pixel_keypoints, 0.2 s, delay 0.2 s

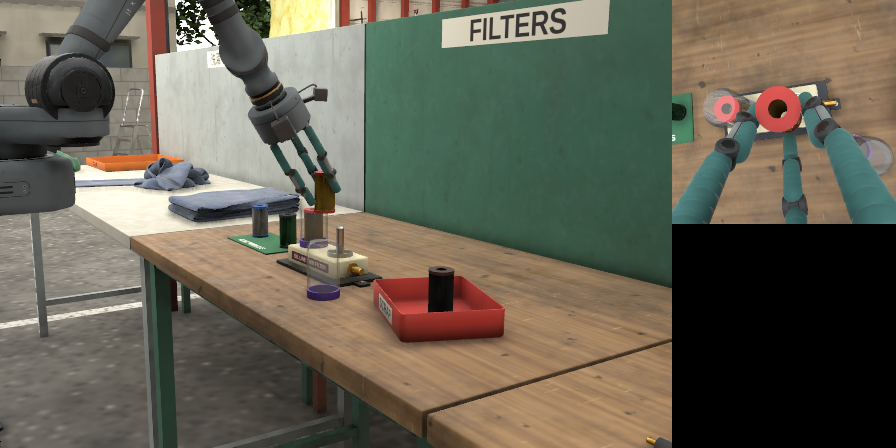R -29 -68 1370, 44 77 47, 84 -17 -51, 46. Camera 357, 0 -98 -18

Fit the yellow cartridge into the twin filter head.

R469379509487459506513450506
